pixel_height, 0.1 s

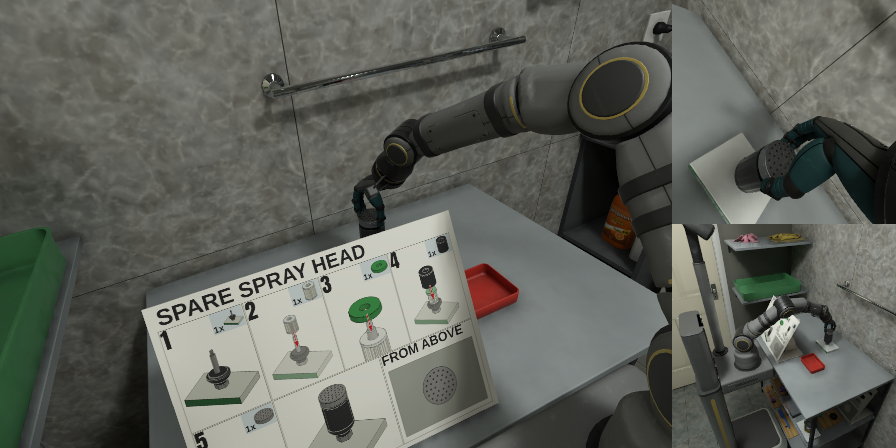R 26 447 687, 2 100 0, -56 1 83, 47, tips 11 11 104, 18 70 105, 3 70 105. Base. Camera 575, -6 55 83, 99 10 0

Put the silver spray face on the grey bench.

R370215130500438502485t501514498i499490499m501492499 B500500500
